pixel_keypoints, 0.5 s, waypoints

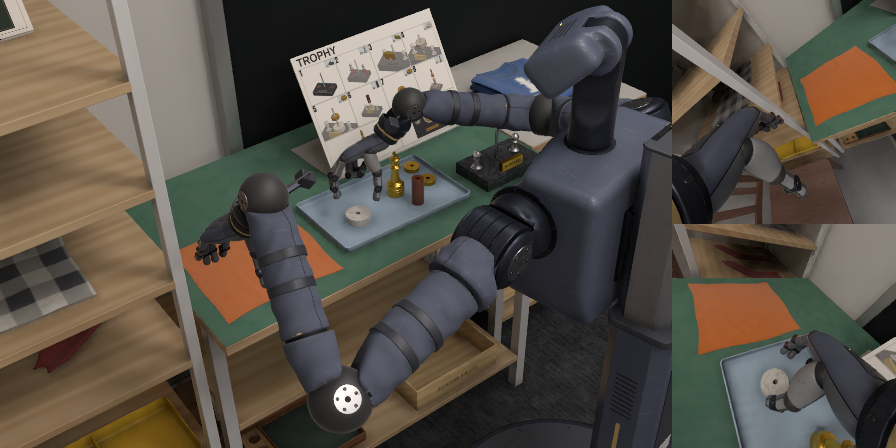R 45 -66 1893, -2 96 29, -97 -8 22, 70, tips 15 5 125, 24 89 126, 6 90 125, -10 40 66, -21 39 59. L -157 71 1462, 6 81 59, 71 38 -59, 96, tips 15 12 123, 21 -106 124, 4 -106 125, -13 -107 122, -28 -104 102. Base. Camera 1918, -6 -81 -59

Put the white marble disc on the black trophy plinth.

R523402516543485516500479516t500500500i500500500m500500499r500500500l501500500 L396475500 B500500500
